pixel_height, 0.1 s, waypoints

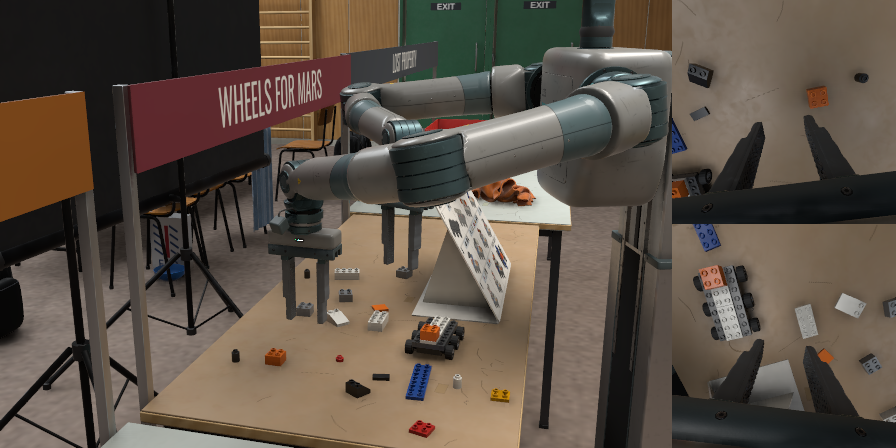R 131 473 1475, 0 100 -1, -75 0 66, 52. L -61 521 1303, 0 100 0, -94 0 35, 52. Base. Camera 623, 0 26 97, 100 1 0

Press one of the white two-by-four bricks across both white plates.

R387253143501524499499 L306313102500501500500 B500500500
